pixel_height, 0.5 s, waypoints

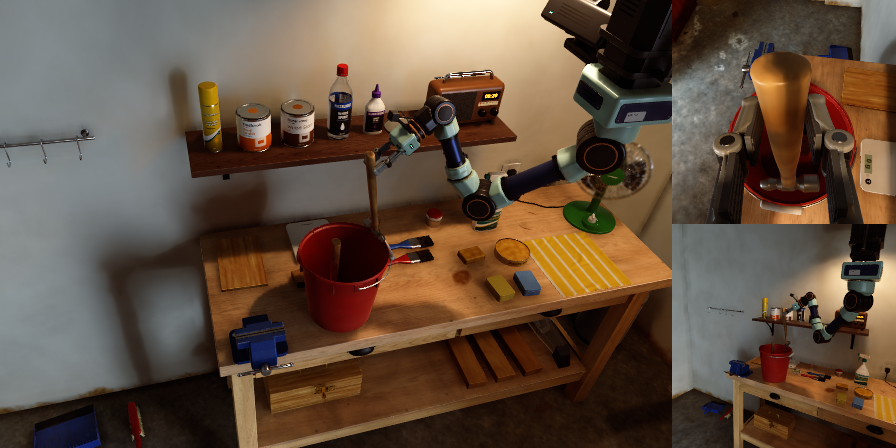R 150 855 1273, -74 57 -36, -44 0 90, 31. Base. Camera 1420, 4 64 77, 100 -5 0

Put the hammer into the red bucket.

R356184508506503487469 B500500500
